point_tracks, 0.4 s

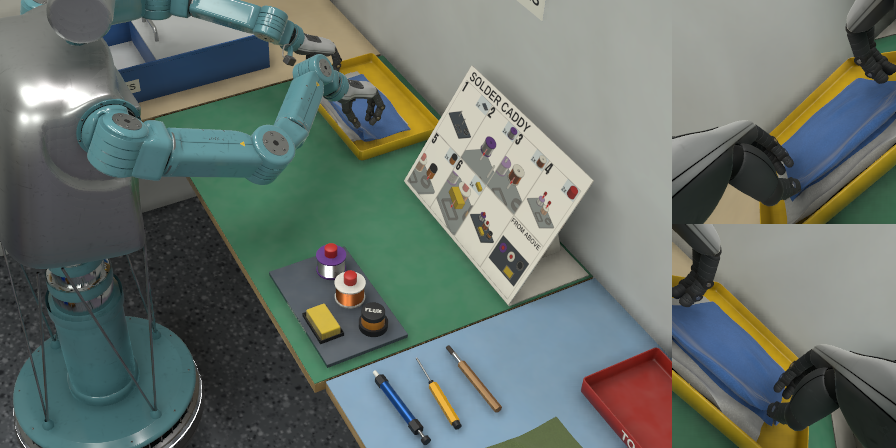R 63 -240 2378, 13 69 71, 88 -41 23, 16, tips 15 31 124, 21 62 126, 4 63 125. L -26 -355 2505, 13 69 72, -88 41 -24, 17, tips 15 -31 124, 21 -63 126, 4 -63 125. Base. Camera 1475, 0 -74 -67
0: (356.1, 78.0, 2.293)
1: (355.3, 122.1, 2.374)
2: (369.1, 116.0, 2.383)
3: (0.015, 0.031, 0.124)
4: (0.021, 0.062, 0.126)
5: (0.004, 0.063, 0.125)
10: (317.6, 36.6, 2.419)
11: (317.8, 79.7, 2.500)
12: (331.2, 74.0, 2.509)
13: (0.015, -0.031, 0.124)
14: (0.021, -0.063, 0.126)
15: (0.004, -0.063, 0.125)
base: (0.000, 0.000, 0.000)

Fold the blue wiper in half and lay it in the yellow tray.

0: (336.1, 76.9, 2.260)
1: (331.1, 123.8, 2.338)
2: (354.9, 113.4, 2.353)
3: (0.015, 0.016, 0.125)
4: (0.021, 0.078, 0.125)
5: (0.004, 0.077, 0.125)
10: (297.6, 33.5, 2.389)
11: (292.9, 79.7, 2.467)
12: (317.6, 69.2, 2.483)
13: (0.015, -0.014, 0.125)
14: (0.021, -0.080, 0.126)
15: (0.004, -0.080, 0.126)
